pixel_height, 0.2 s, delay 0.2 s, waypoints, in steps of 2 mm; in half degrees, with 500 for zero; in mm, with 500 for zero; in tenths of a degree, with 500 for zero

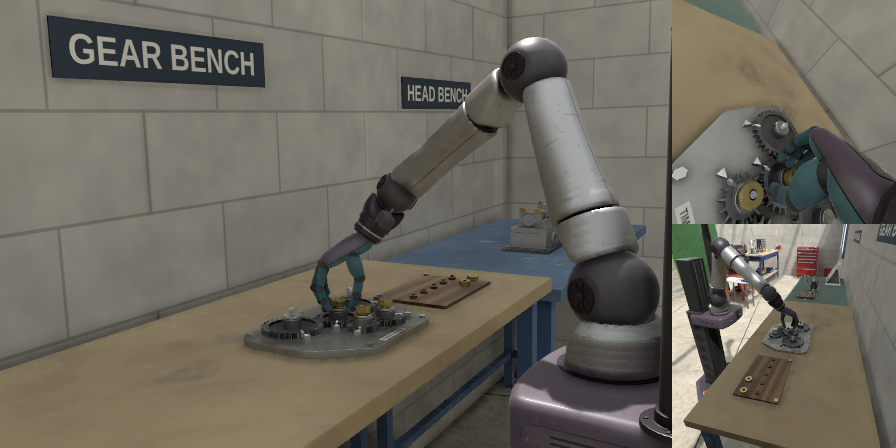R -3 329 1246, 0 100 0, -100 0 2, 31, tips 15 24 124, 21 70 126, 4 69 125, -12 71 121, -27 73 109. Base. Camera 1241, 0 14 99, 100 3 0

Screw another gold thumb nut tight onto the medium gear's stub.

R343298456500500501499t500500500i500499499m500501500r500500500l500500500 B500500500
